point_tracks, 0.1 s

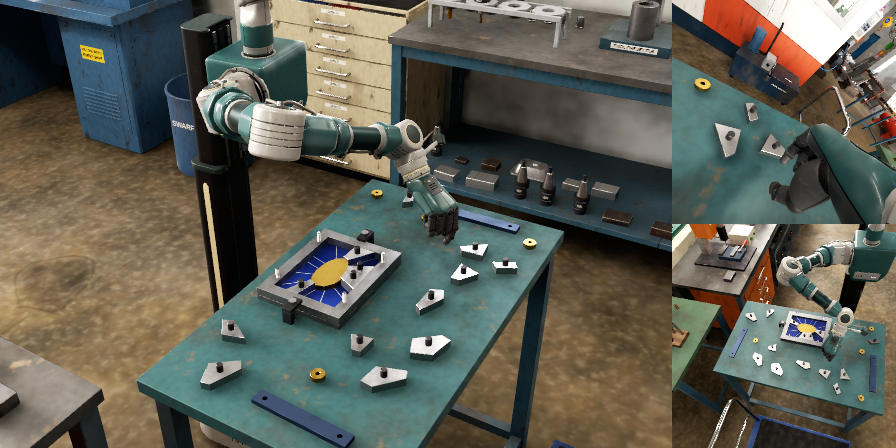R 222 24 1657, 2 85 52, 67 38 -64, 14, tips 15 26 124, 15 68 125, 7 42 73, -10 41 64, -22 40 58. Base. Camera 993, -3 -85 -53
0: (440.6, 185.1, 1.594)
1: (432.0, 231.0, 1.668)
2: (443.9, 237.1, 1.646)
3: (0.015, 0.026, 0.124)
4: (0.015, 0.068, 0.125)
5: (0.007, 0.042, 0.073)
6: (-0.010, 0.041, 0.064)
7: (-0.022, 0.040, 0.058)
base: (0.000, 0.000, 0.000)

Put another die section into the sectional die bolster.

0: (465.9, 179.8, 1.611)
1: (455.5, 225.8, 1.684)
2: (469.6, 230.4, 1.667)
5: (0.007, 0.044, 0.074)
6: (-0.010, 0.041, 0.065)
